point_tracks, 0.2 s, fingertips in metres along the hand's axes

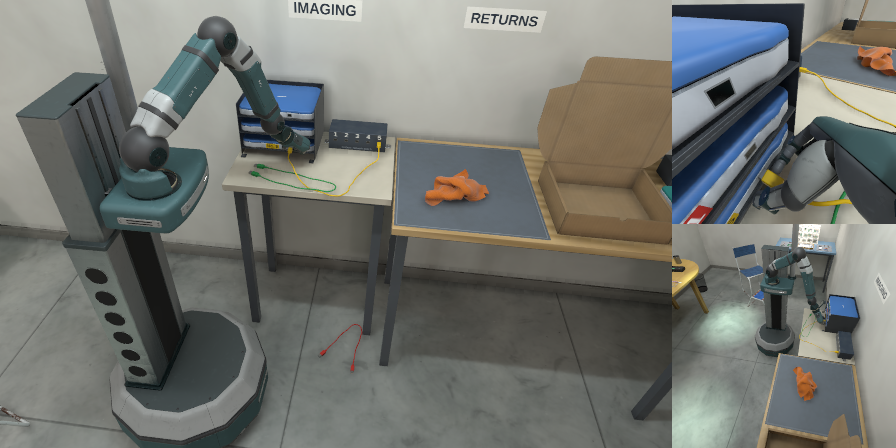R -150 -269 1728, -27 23 93, 95 20 23, 20, tips 20 6 125, 20 42 116, 6 40 64. Base. Camera 1740, 2 -77 -64
0: (301.0, 137.0, 1.616)
1: (288.9, 148.8, 1.723)
2: (299.5, 151.3, 1.733)
3 thumb: (0.020, 0.006, 0.125)
4 index: (0.020, 0.042, 0.116)
5 middle: (0.006, 0.040, 0.064)
base: (0.000, 0.000, 0.000)

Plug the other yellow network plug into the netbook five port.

0: (301.2, 137.3, 1.612)
1: (289.2, 149.1, 1.719)
2: (299.7, 151.6, 1.728)
4 index: (0.020, 0.042, 0.117)
5 middle: (0.006, 0.041, 0.064)
